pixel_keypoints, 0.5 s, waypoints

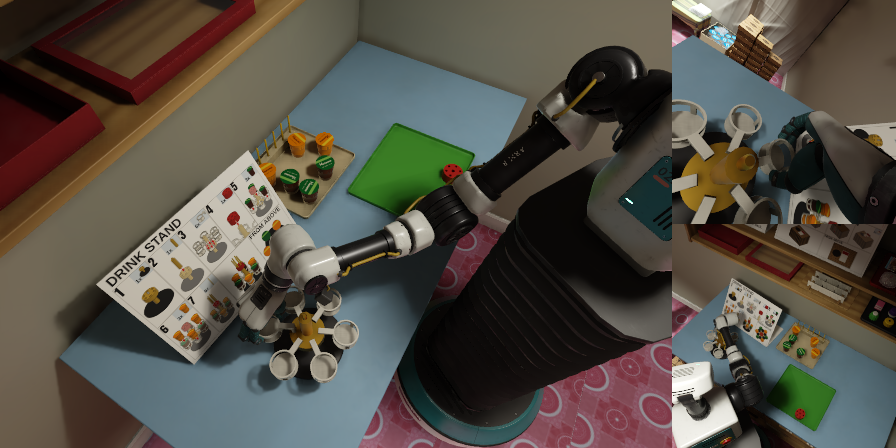R -147 219 837, -3 53 85, -69 60 -40, 48, tips 14 15 124, 24 77 125, 6 79 125, -10 43 56, -22 42 51. Base. Camera 1745, 0 -54 -84

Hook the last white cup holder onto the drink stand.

R429626493441637494423664500t501521496i499490498m500489498r500500500l500500500 B500500500
